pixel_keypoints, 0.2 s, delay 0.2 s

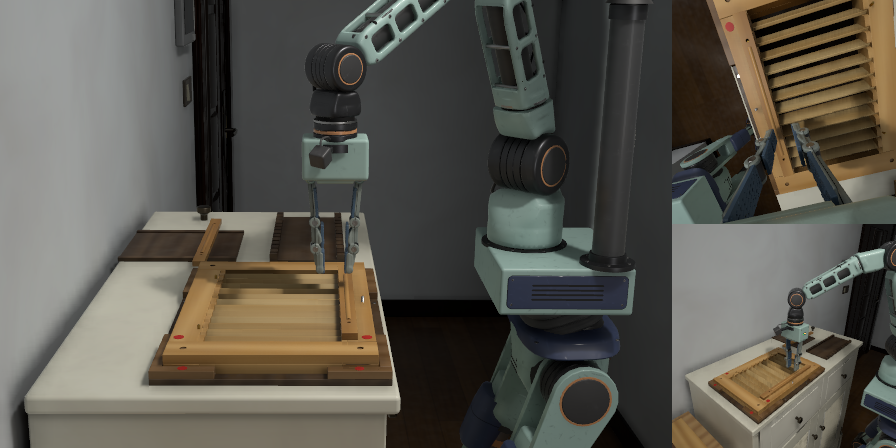R -2 50 1408, -1 97 25, -100 0 -1, 29. Base. Camera 480, 1 -97 -25

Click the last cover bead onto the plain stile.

R464414557480526556449525556 B500500500
